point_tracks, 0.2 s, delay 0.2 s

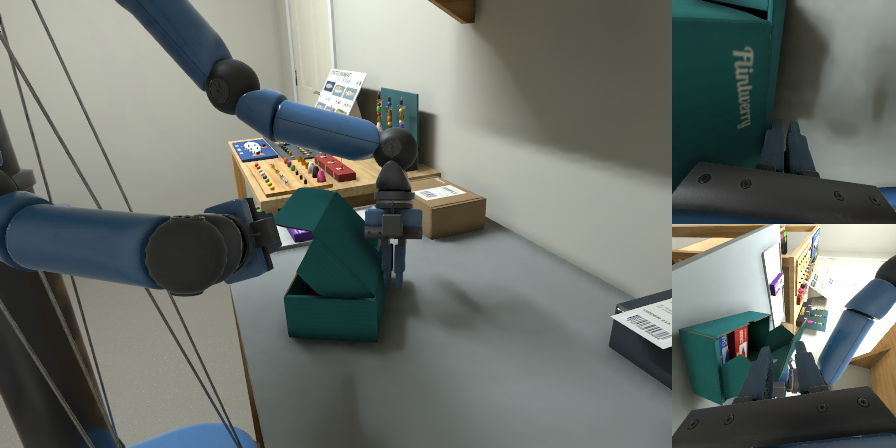R -101 12 660, 19 -8 98, -29 -96 -2, 30. L 99 97 787, -1 100 4, 98 2 -21, 9. Base. Camera 449, -6 -92 -38
0: (230.6, 241.3, 0.543)
1: (270.0, 247.9, 0.661)
2: (260.1, 214.8, 0.659)
10: (393.3, 209.5, 0.782)
11: (400.8, 279.6, 0.784)
12: (384.1, 278.9, 0.790)
base: (0.000, 0.000, 0.000)

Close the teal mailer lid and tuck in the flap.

0: (230.9, 187.2, 0.545)
1: (269.7, 228.2, 0.653)
2: (252.5, 201.3, 0.667)
10: (393.3, 209.5, 0.782)
11: (401.1, 279.6, 0.784)
12: (383.9, 278.9, 0.790)
